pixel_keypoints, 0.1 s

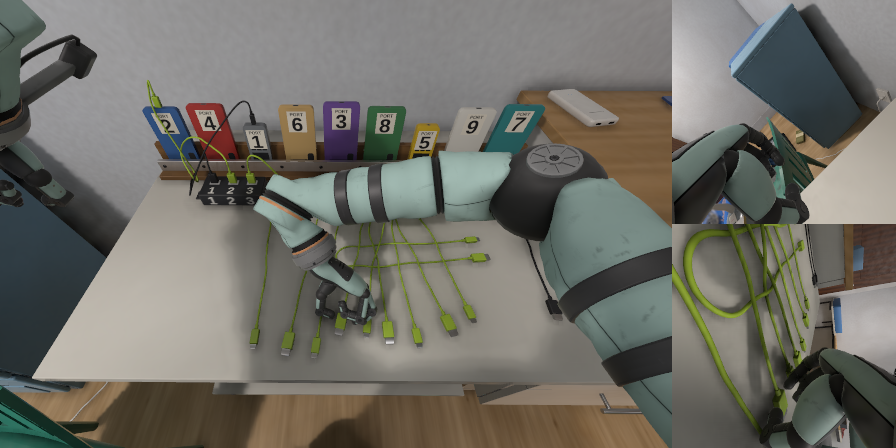R 10 154 432, -12 94 32, 97 18 -15, 15, tips 14 21 90, 14 59 91, 5 37 62. L -325 -19 300, 1 64 77, 100 0 -1, 15, tips 14 -20 90, 14 -59 92, 5 -37 62. Base. Head 0 33. Camera 434, 0 -63 -77

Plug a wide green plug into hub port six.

R516542503496642501514649504t501505500i501495500m500500499 L106311500t500500500i501499500m500500500 B500500500
